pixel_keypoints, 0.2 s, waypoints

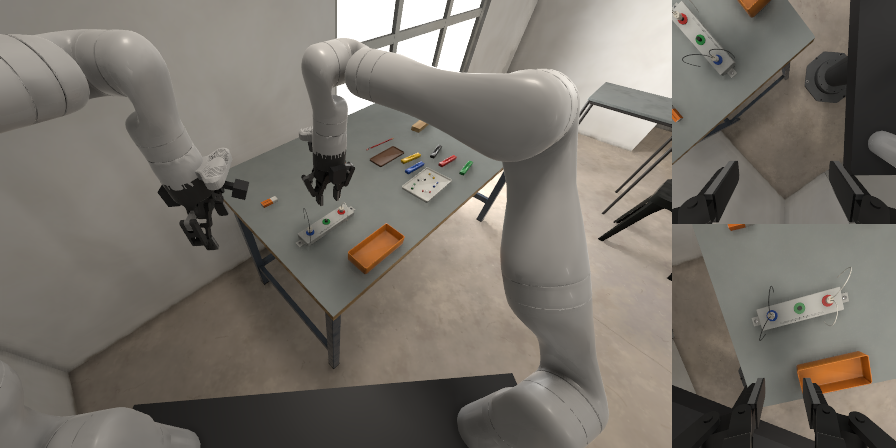R -20 -76 705, -4 65 76, 89 -33 33, 39. L -246 7 563, 6 64 76, 4 76 -64, 85. Camera 704, 0 -66 -75

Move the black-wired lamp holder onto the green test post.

R477405563470462561488455550 L355438500375534500387476500
